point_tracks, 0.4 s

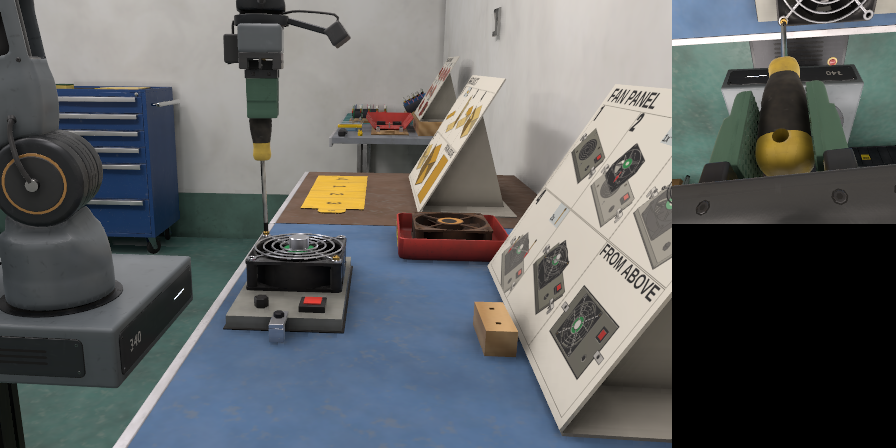R -97 -154 822, -1 97 25, 5 25 -97, 31. Base. Camera 288, 1 -97 -25
0: (260.4, 11.7, 0.793)
1: (263.4, 105.6, 0.847)
2: (261.0, 108.1, 0.798)
base: (0.000, 0.000, 0.000)

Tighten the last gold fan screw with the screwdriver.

0: (260.4, 15.0, 0.794)
1: (269.5, 109.0, 0.842)
2: (254.4, 110.9, 0.805)
